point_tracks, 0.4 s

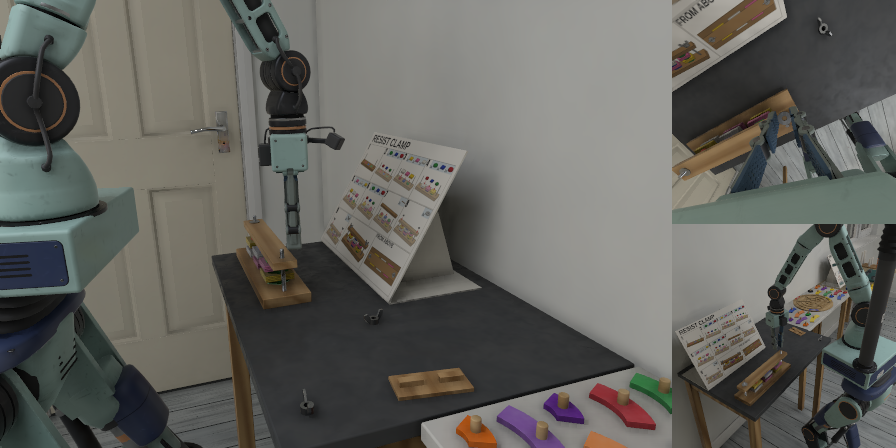R -76 20 925, 3 96 26, 10 26 -96, 22. Base. Camera 386, -3 -96 -26
0: (289.1, 167.5, 0.894)
1: (292.4, 230.8, 0.945)
2: (292.9, 237.3, 0.905)
base: (0.000, 0.000, 0.000)

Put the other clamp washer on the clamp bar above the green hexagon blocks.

0: (291.5, 168.7, 0.895)
1: (289.7, 232.4, 0.943)
2: (290.0, 238.1, 0.908)
